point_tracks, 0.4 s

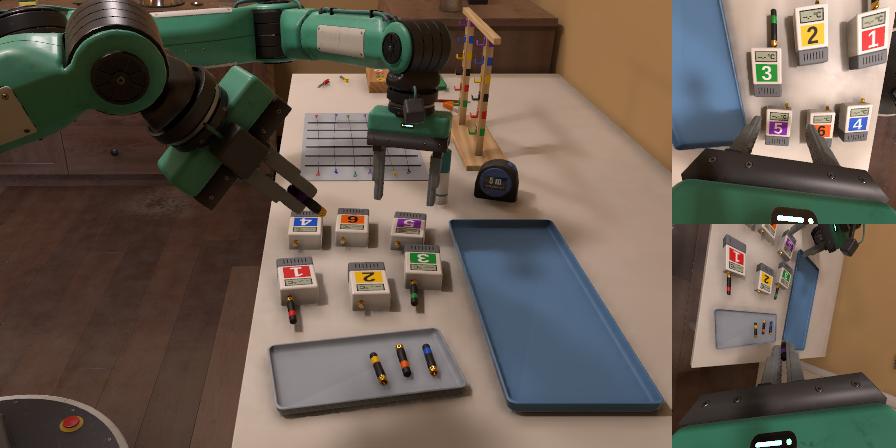R -37 -29 643, 61 47 64, 62 -78 -2, 8. L 100 -44 985, -3 92 39, -97 -13 22, 66. Camera 506, 0 -89 -46
0: (201.9, 120.4, 0.567)
1: (286.4, 203.6, 0.643)
2: (304.8, 180.4, 0.643)
10: (410.0, 110.8, 0.938)
11: (374.9, 188.9, 0.994)
12: (433.4, 195.9, 0.975)

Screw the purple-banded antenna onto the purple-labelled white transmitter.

0: (202.0, 120.3, 0.566)
1: (289.3, 200.3, 0.643)
2: (302.4, 183.7, 0.642)
10: (411.6, 130.9, 0.975)
11: (378.5, 203.5, 1.037)
12: (435.1, 208.3, 1.024)
